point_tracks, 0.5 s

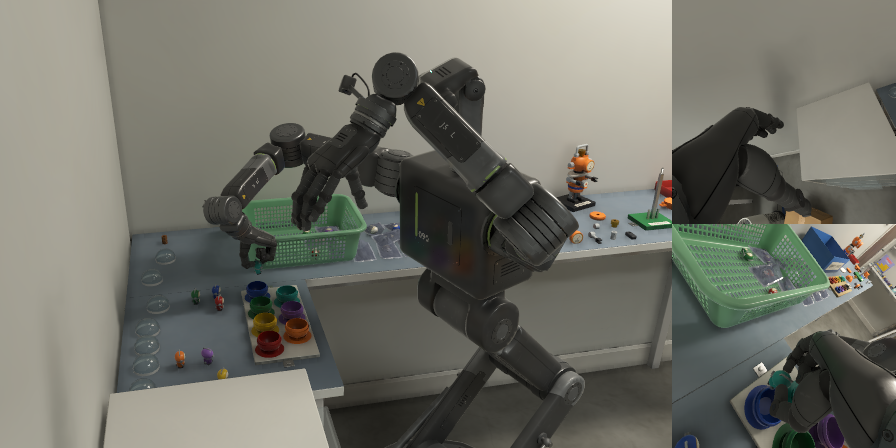R -203 112 1814, -1 91 42, 77 -26 58, 8, tips 18 30 106, 18 62 108, 6 44 66, -10 41 59, -21 41 53. L -8 -22 1081, 0 91 42, 84 -23 49, 96, tips 15 12 123, 21 -106 124, 4 -106 125, -13 -107 122, -28 -104 102. Base. Camera 952, 0 -91 -42
0: (255.9, 224.2, 1.763)
1: (253.0, 267.2, 1.806)
2: (261.9, 264.1, 1.822)
3: (0.018, 0.030, 0.106)
4: (0.018, 0.062, 0.108)
5: (0.006, 0.044, 0.066)
6: (-0.010, 0.041, 0.059)
7: (-0.021, 0.041, 0.053)
10: (329.8, 135.3, 1.031)
11: (360.3, 201.2, 1.110)
12: (297.6, 217.2, 1.053)
13: (0.015, 0.012, 0.123)
14: (0.021, -0.106, 0.124)
15: (0.004, -0.106, 0.125)
16: (-0.013, -0.107, 0.122)
17: (-0.028, -0.104, 0.102)
base: (0.000, 0.000, 0.000)

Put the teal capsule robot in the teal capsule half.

0: (283.6, 235.4, 1.723)
1: (281.9, 279.5, 1.764)
2: (287.7, 275.7, 1.782)
3: (0.017, 0.032, 0.105)
4: (0.019, 0.058, 0.107)
10: (330.0, 135.6, 1.030)
11: (360.4, 201.5, 1.109)
12: (297.6, 217.6, 1.052)
